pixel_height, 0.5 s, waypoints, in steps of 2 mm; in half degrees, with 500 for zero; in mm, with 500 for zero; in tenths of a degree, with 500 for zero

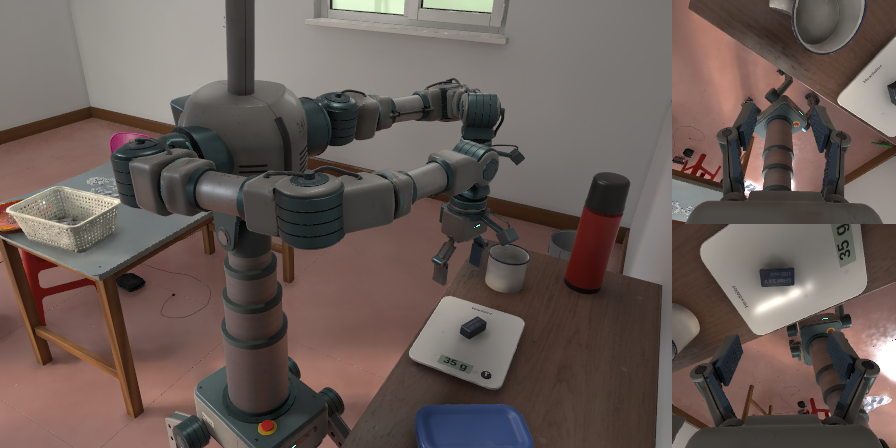R 238 548 831, 1 100 -1, -79 0 -61, 90. L 295 516 1037, 0 100 -1, 2 -1 -100, 60. Base. Camera 1480, 1 47 88, 100 -2 0

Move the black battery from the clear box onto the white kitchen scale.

R456270467500500501500 L466207482 B500500500
